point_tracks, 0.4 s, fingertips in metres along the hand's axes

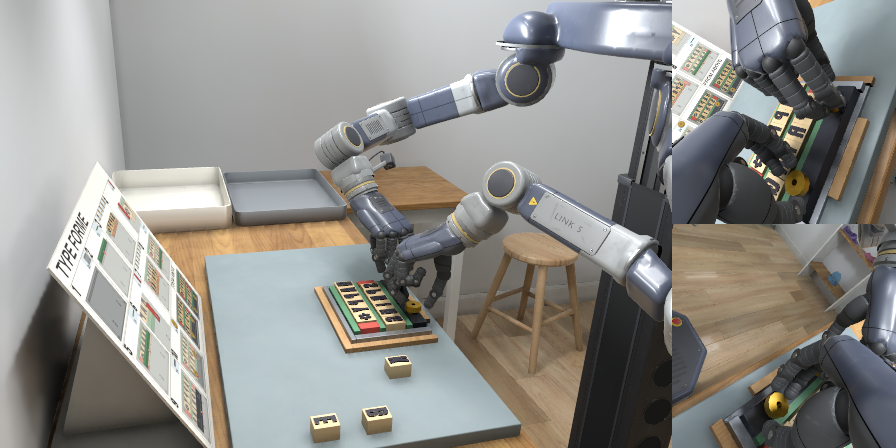R 97 79 1071, 1 95 31, 69 21 -69, 28, tips 15 25 124, 24 68 125, 6 68 125, -10 40 66, -22 39 59. L 128 116 972, -11 94 32, 92 22 -33, 28, tips 15 -25 125, 24 -68 125, 6 -68 125, -10 -40 66, -22 -39 59. Base. Camera 518, 3 -94 -35
0: (390.9, 202.6, 1.035)
1: (380.0, 264.4, 1.088)
2: (400.3, 271.6, 1.055)
3 thumb: (0.015, 0.025, 0.124)
4 index: (0.024, 0.068, 0.125)
5 middle: (0.006, 0.068, 0.125)
6 ring: (-0.010, 0.040, 0.066)
7 little: (-0.022, 0.039, 0.059)
10: (426.6, 225.1, 0.933)
11: (429.4, 299.4, 0.964)
12: (400.9, 291.8, 0.979)
13 thumb: (0.015, -0.025, 0.125)
14 index: (0.024, -0.068, 0.125)
15 middle: (0.006, -0.068, 0.125)
16 ring: (-0.010, -0.040, 0.066)
17 little: (-0.022, -0.039, 0.059)
base: (0.000, 0.000, 0.000)

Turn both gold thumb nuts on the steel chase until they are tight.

0: (394.2, 208.8, 1.025)
1: (377.6, 273.8, 1.064)
2: (404.2, 273.1, 1.068)
3 thumb: (0.015, 0.026, 0.124)
7 little: (-0.021, 0.038, 0.059)
10: (422.8, 228.8, 0.937)
11: (426.4, 297.7, 0.984)
12: (400.2, 300.4, 0.967)
14 index: (0.024, -0.067, 0.126)
17 little: (-0.021, -0.039, 0.059)
